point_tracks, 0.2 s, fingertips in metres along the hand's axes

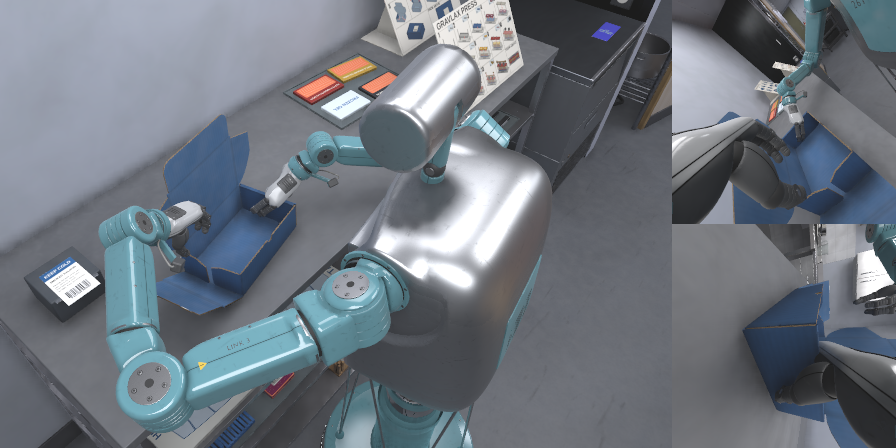R -187 -46 1428, -56 31 77, -51 60 -62, 4, tips 11 47 124, 21 65 124, 4 66 124. L -287 31 1122, -3 49 87, -43 78 -45, 45, tips 15 -16 125, 21 -77 125, 4 -77 125. Base. Camera 1040, 2 -68 -73
0: (285.6, 188.3, 1.336)
1: (265.3, 202.3, 1.435)
2: (259.9, 207.7, 1.421)
3 thumb: (0.011, 0.047, 0.124)
4 index: (0.021, 0.065, 0.124)
5 middle: (0.004, 0.066, 0.124)
10: (180.2, 208.1, 1.018)
11: (184.1, 251.4, 1.108)
12: (201.8, 225.7, 1.137)
13 thumb: (0.015, -0.016, 0.125)
14 index: (0.021, -0.077, 0.125)
15 middle: (0.004, -0.077, 0.125)
base: (0.000, 0.000, 0.000)

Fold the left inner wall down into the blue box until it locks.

0: (287.0, 192.1, 1.346)
1: (265.2, 205.5, 1.443)
2: (260.7, 210.3, 1.430)
3 thumb: (0.017, 0.067, 0.116)
4 index: (0.021, 0.061, 0.123)
5 middle: (0.004, 0.061, 0.122)
10: (164.4, 228.6, 1.010)
11: (171.7, 271.1, 1.099)
12: (189.4, 244.6, 1.128)
15 middle: (0.004, -0.076, 0.125)
